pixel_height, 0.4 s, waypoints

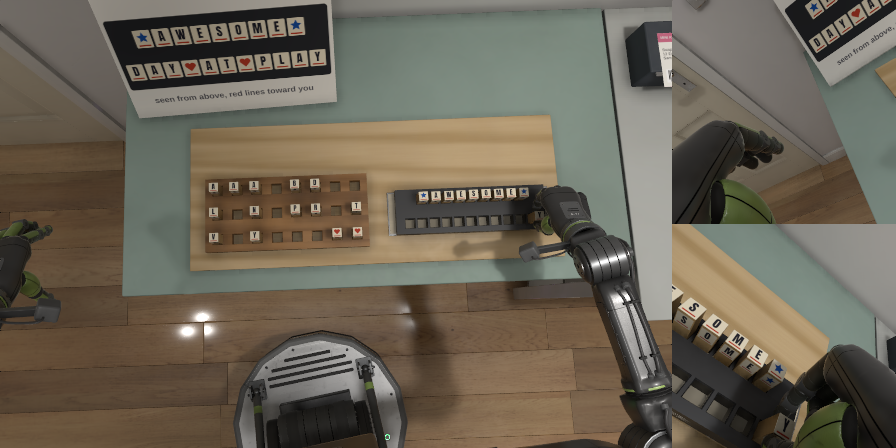R 386 998 171, 0 100 0, -4 0 100, 6, tips 15 31 124, 16 59 126, 7 45 63, -10 43 56, -22 42 51. L -458 816 59, 0 100 0, 20 0 -98, 96, tips 15 12 123, 21 -106 124, 4 -106 125, -13 -107 122, -28 -104 102. Base. Camera 1060, -1 99 15, 100 1 0

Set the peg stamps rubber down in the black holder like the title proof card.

R536214058500500500494t501512497i502486495m500499501r500500500l500500500 L046265244 B500500500
